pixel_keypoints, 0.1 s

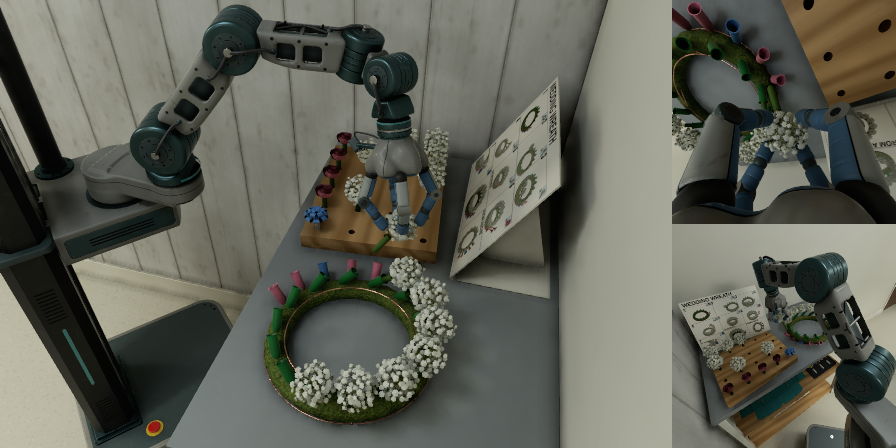R 119 -8 1001, 11 92 38, 99 -11 -2, 47, tips 0 -32 157, 33 0 157, 0 34 157, -30 0 156. Base. Camera 796, -2 -76 -65

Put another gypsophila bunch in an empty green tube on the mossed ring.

R563420483547514485575512490t500514495i478500491m500478491r520500491 B500500500
